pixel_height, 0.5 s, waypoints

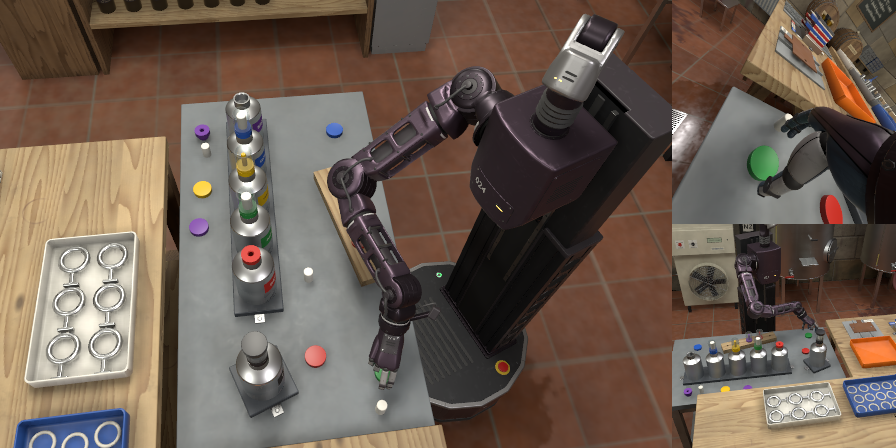R 157 1197 379, 0 100 0, -23 0 -97, 71, tips 13 -3 104, 20 81 105, 6 81 105, -8 33 55, -18 33 50. Base. Camera 1250, 3 85 53, 100 -4 0

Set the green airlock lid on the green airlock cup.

R385370018500500500487t500507500i500493500m500493500r500500501l501500499
